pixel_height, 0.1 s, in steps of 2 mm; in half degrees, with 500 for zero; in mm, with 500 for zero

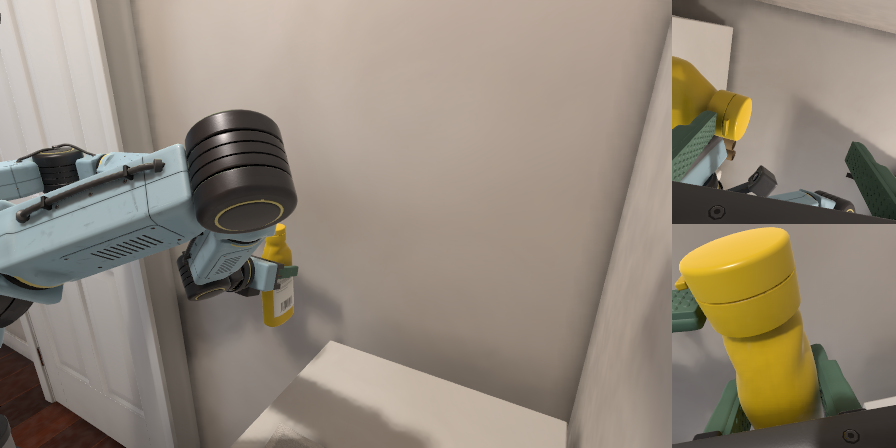R -111 364 738, 47 35 81, 86 1 -51, 43. L -138 229 735, 84 17 -51, 15 -98 -9, 110. Camera 1372, 0 34 94, 100 0 0

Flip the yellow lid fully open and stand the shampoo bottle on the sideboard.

R281267504500500500488 L264201575
